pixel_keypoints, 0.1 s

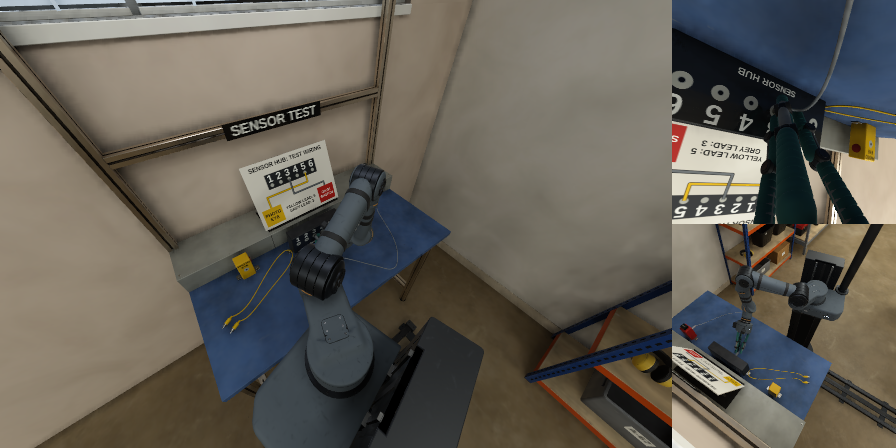R -75 70 1058, -57 11 81, 17 99 -2, 24. Base. Camera 892, 0 -68 -73

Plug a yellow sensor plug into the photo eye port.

R497517495482513495484527495 B500500500
